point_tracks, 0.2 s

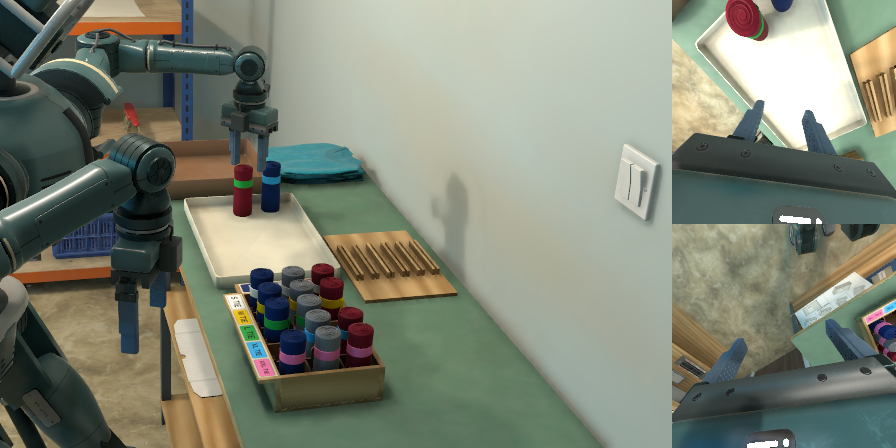R -239 120 1292, -6 91 40, 12 -39 91, 110. L -181 -129 2138, -6 92 39, 87 24 -44, 54. Base. Camera 921, 6 -91 -40
0: (142.2, 231.2, 1.244)
1: (127.7, 344.5, 1.233)
2: (158.1, 294.9, 1.351)
10: (248.9, 105.1, 2.091)
11: (262.5, 164.7, 2.122)
12: (232.9, 157.1, 2.154)
base: (0.000, 0.000, 0.000)

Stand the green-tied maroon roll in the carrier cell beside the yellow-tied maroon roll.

0: (142.3, 231.0, 1.244)
1: (127.8, 344.3, 1.233)
2: (158.2, 294.8, 1.351)
10: (247.3, 99.6, 2.143)
11: (260.8, 157.7, 2.174)
12: (232.0, 150.5, 2.207)
